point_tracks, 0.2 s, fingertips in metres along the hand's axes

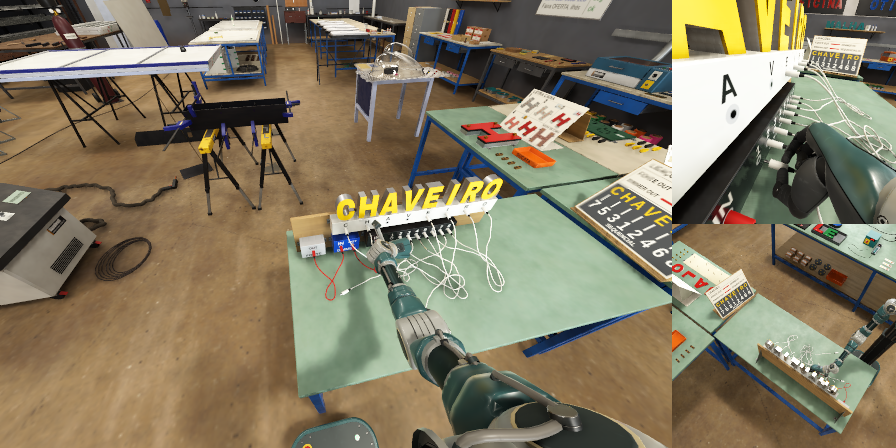R 252 92 949, 3 17 98, 97 -23 1, 1, tips 17 34 107, 18 55 109, 7 44 64, -10 42 57, -22 41 52. Base. Head -11 46. Camera 794, 0 -70 -72
0: (401.8, 242.3, 0.831)
1: (392.0, 245.3, 0.949)
2: (396.8, 244.2, 0.949)
3 thumb: (0.017, 0.034, 0.107)
4 index: (0.018, 0.055, 0.109)
5 middle: (0.007, 0.044, 0.064)
6 ring: (-0.010, 0.042, 0.057)
7 little: (-0.022, 0.041, 0.052)
base: (0.000, 0.000, 0.000)
head: (-0.200, 0.799)

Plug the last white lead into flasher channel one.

0: (400.9, 240.6, 0.835)
1: (391.4, 243.9, 0.953)
2: (396.0, 242.9, 0.953)
3 thumb: (0.018, 0.038, 0.105)
4 index: (0.019, 0.050, 0.106)
6 ring: (-0.011, 0.042, 0.057)
head: (-0.199, 0.799)
